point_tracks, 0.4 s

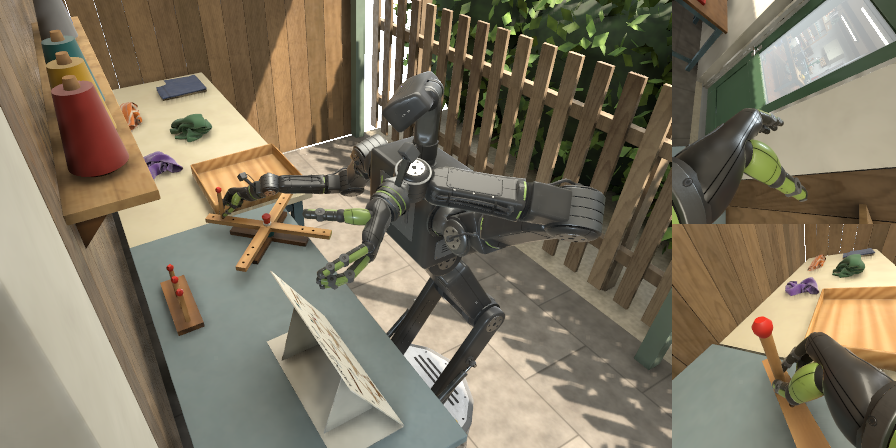R -417 -45 1831, -60 79 13, -54 -52 67, 4, tips 15 32 124, 16 58 125, 7 45 63, -10 42 56, -22 42 51. L -30 31 791, -97 17 -15, -23 -81 54, 96, tips 15 12 123, 21 -106 124, 4 -106 125, -13 -107 122, -28 -104 102. Base. Camera 1151, -2 -80 -60
0: (241.1, 185.0, 1.815)
1: (223.7, 212.6, 1.823)
2: (221.2, 209.3, 1.839)
3: (0.015, 0.032, 0.124)
4: (0.016, 0.058, 0.125)
5: (0.007, 0.045, 0.063)
6: (-0.010, 0.042, 0.056)
7: (-0.022, 0.042, 0.051)
10: (387.9, 229.4, 0.809)
11: (308.8, 213.3, 0.822)
12: (323.7, 273.8, 0.759)
13: (0.015, 0.012, 0.123)
14: (0.021, -0.106, 0.124)
15: (0.004, -0.106, 0.125)
16: (-0.013, -0.107, 0.122)
17: (-0.028, -0.104, 0.102)
base: (0.000, 0.000, 0.000)

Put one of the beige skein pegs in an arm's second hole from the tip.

0: (241.3, 186.5, 1.820)
1: (223.7, 213.7, 1.828)
2: (221.7, 211.0, 1.842)
3: (0.016, 0.045, 0.120)
4: (0.018, 0.046, 0.121)
6: (-0.010, 0.041, 0.057)
7: (-0.021, 0.042, 0.050)
10: (387.8, 229.3, 0.809)
11: (308.8, 213.3, 0.822)
12: (323.6, 273.7, 0.760)
